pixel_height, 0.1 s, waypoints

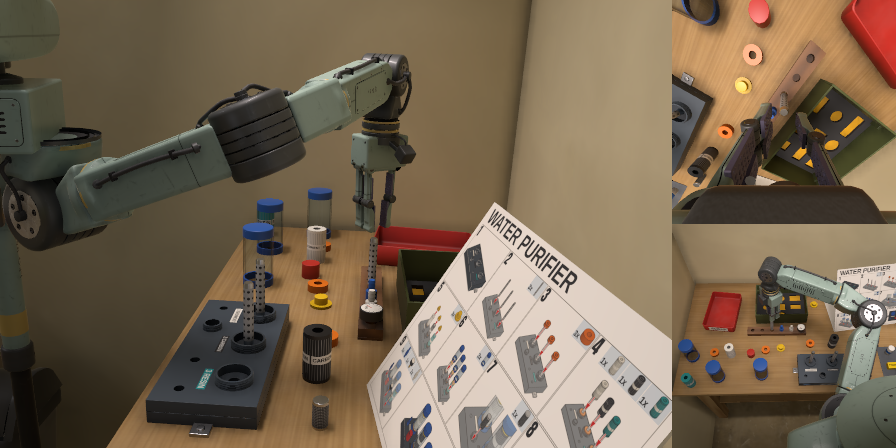R 81 304 1051, 0 100 0, 85 0 53, 30. Base. Camera 459, 1 29 96, 100 -4 0

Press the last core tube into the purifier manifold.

R373239115501499501500 B500500500
